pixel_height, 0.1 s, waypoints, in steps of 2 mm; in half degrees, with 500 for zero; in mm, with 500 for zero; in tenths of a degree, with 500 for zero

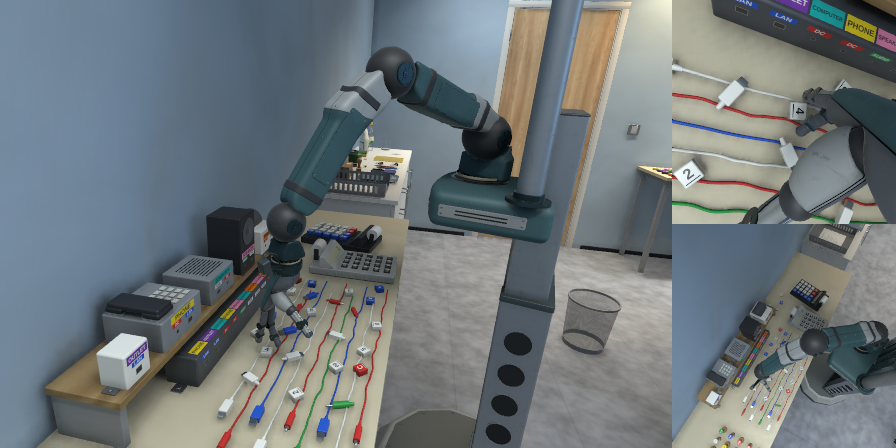R -67 496 735, 46 80 -38, -62 60 51, 96, tips 20 -13 123, 26 141 100, 4 113 124. Base. Camera 1373, 2 32 95, 100 -5 0

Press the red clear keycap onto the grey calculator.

R288340434500506500500t500500500i500500500m500500500
